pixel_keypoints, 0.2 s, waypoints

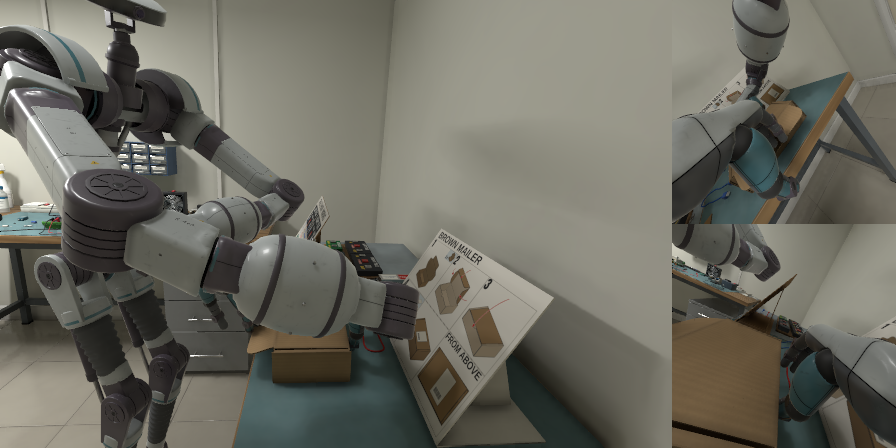R 38 245 777, -20 78 59, 7 -59 81, 60, tips 21 18 153, 30 98 154, 6 98 154. L -231 228 767, 28 93 24, -87 13 48, 69, tips 21 -13 153, 30 -102 155, 5 -103 155. Base. Camera 468, 5 -97 -23

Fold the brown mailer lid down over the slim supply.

R528605500515677500516634500t500500500i500499500m500500500 L378590505385657508413657503t500499500i500500500m500500500
